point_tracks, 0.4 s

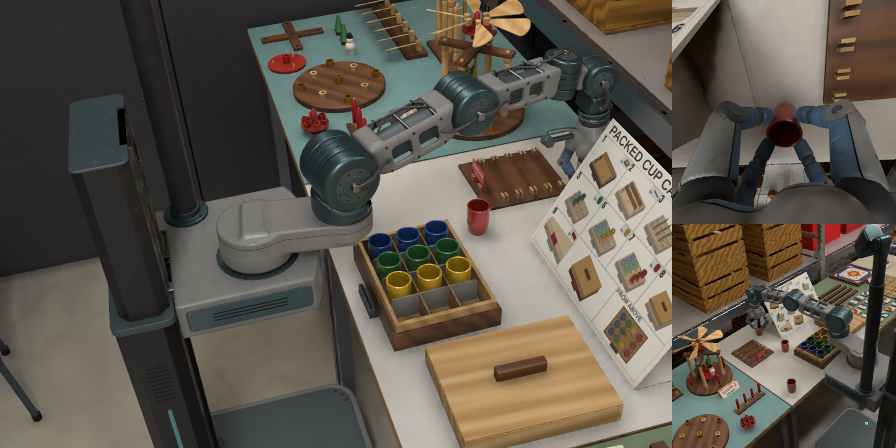R 544 -83 1752, 17 78 60, 60 -56 56, 46, tips 0 -32 158, 35 0 157, 0 33 157, -32 0 158. Base. Camera 1142, -7 -78 -63
0: (592.6, 135.9, 1.680)
1: (585.1, 192.3, 1.733)
2: (598.4, 175.6, 1.770)
3: (0.000, -0.032, 0.158)
4: (0.035, 0.000, 0.157)
5: (0.000, 0.033, 0.157)
6: (-0.032, 0.000, 0.158)
base: (0.000, 0.000, 0.000)

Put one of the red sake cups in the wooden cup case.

0: (591.2, 130.3, 1.674)
1: (585.6, 184.7, 1.732)
2: (595.3, 172.7, 1.759)
3: (0.000, -0.026, 0.156)
4: (0.029, 0.000, 0.155)
5: (0.000, 0.027, 0.156)
6: (-0.023, 0.000, 0.155)
